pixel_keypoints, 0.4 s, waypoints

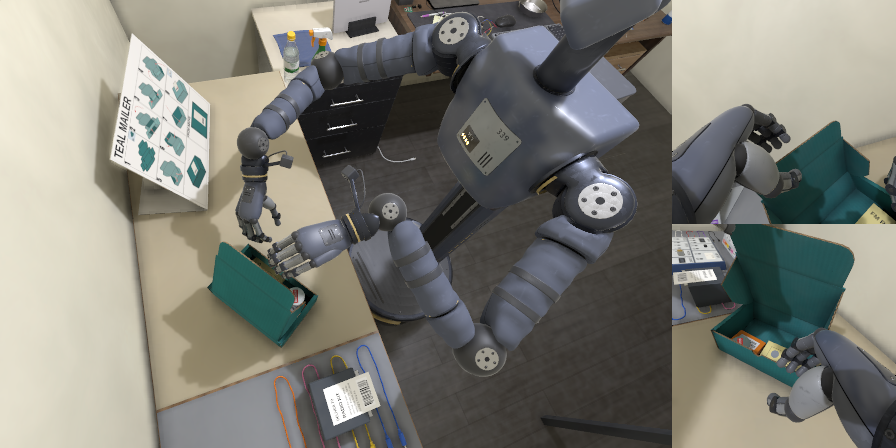R -166 15 863, 31 61 73, -44 77 -46, 36, tips 15 21 124, 21 72 125, 4 72 125, -12 74 122, -27 76 109. L -105 60 671, -69 43 58, 59 -12 80, 37, tips 15 -21 125, 21 -73 125, 4 -73 125, -12 -73 121, -27 -76 109. Base. Camera 1747, 12 -43 -90

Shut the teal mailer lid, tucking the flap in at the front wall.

R421470494441510495430528498t501512498i499493499m500496500r500497500l500496500 L487464450477509478454515506t500499500i500501501m500500500r500501500l500501500 B500500500
